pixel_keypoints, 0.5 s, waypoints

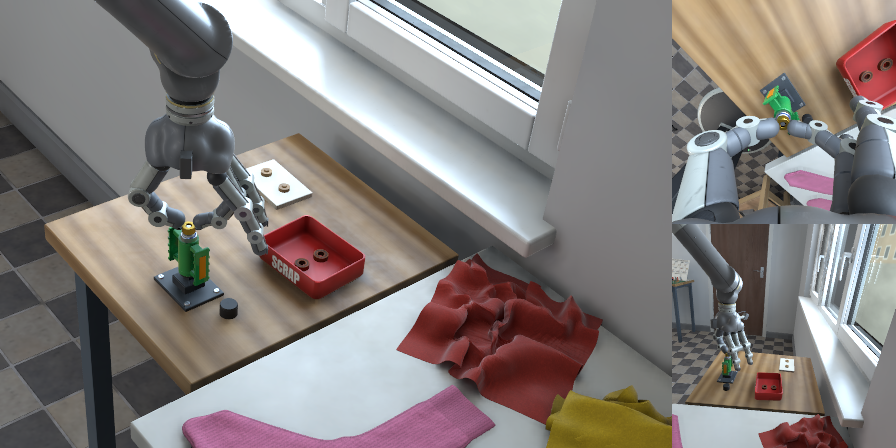R -197 1 1456, -8 79 61, 100 5 7, 10, tips 0 -18 158, 30 95 177, 0 15 160, -30 96 176. Base. Camera 1007, 8 -79 -60

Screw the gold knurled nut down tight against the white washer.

R353392499351496504356508493t500510494i500501499m500485492r500500500 B500500500
